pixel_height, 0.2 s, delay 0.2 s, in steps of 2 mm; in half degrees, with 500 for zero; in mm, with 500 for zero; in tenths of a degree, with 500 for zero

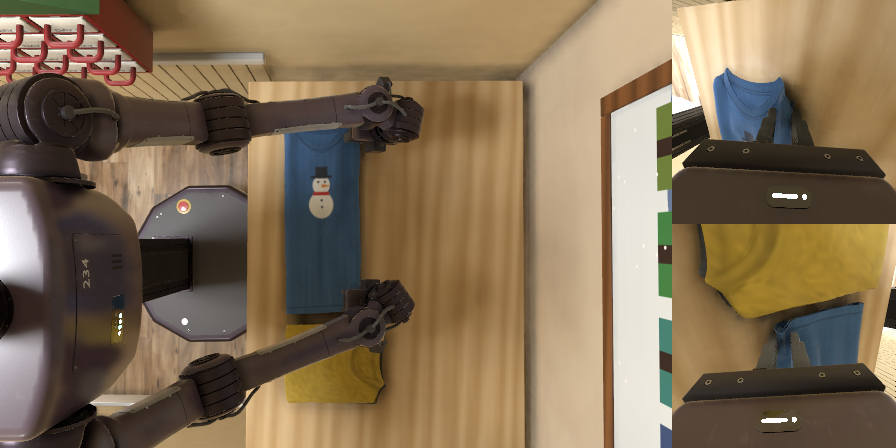R 13 1267 -136, -34 94 -10, -94 -34 4, 18. L 14 1268 228, -45 89 0, 89 45 0, 22. Base. Camera 2092, -2 100 3, 100 2 0

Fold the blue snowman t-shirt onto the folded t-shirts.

R353300413500500500504 L354137412500500500500 B500500500
